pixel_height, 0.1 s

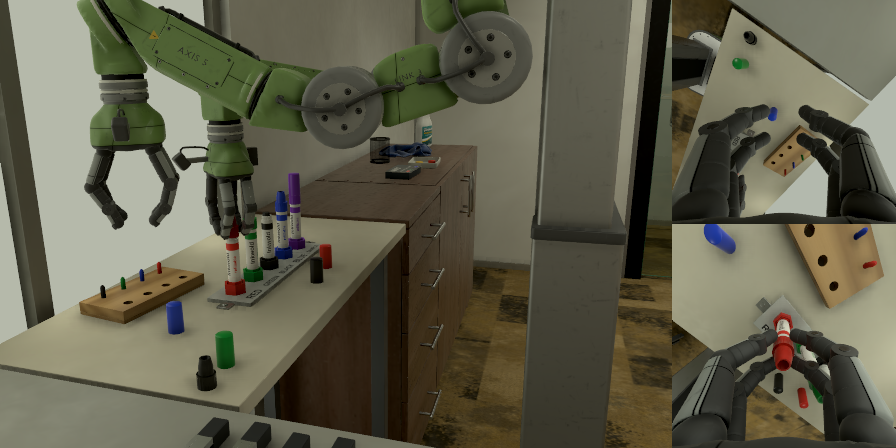R -186 272 1029, 0 100 1, -51 -1 86, 12, tips 19 -14 147, 18 14 147, -18 14 147, -18 -14 147. L -273 193 813, 0 100 0, -98 0 -18, 31, tips 19 23 147, 18 -24 146, -18 -24 146, -18 24 147. Base. Camera 398, -1 25 97, 100 2 0

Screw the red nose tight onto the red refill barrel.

R231227125500488500501t500500500i500500500m500500500r500501500 L137213205500500500499t500501499i500499500m500500500r500500500 B500500500
